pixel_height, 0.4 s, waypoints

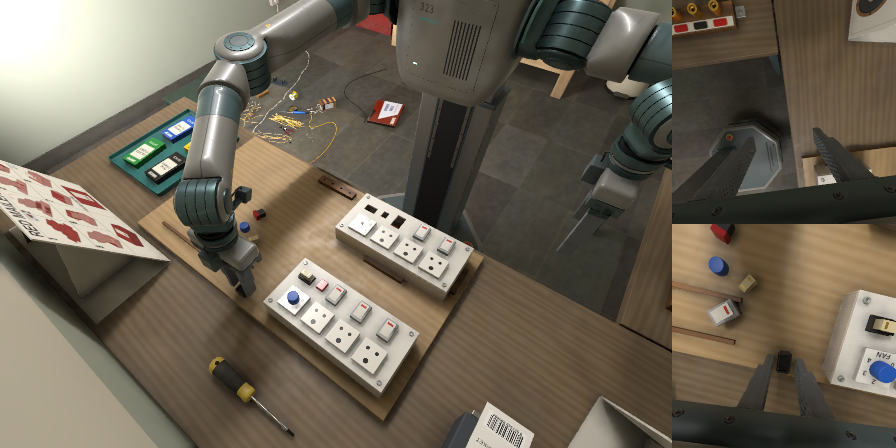R -215 676 373, 0 100 0, 84 0 -54, 32. L 431 560 409, 0 100 0, -60 0 -80, 90. Base. Camera 727, -2 79 62, 100 3 0

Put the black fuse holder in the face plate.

R242284048500500500500 L574231167 B500500500
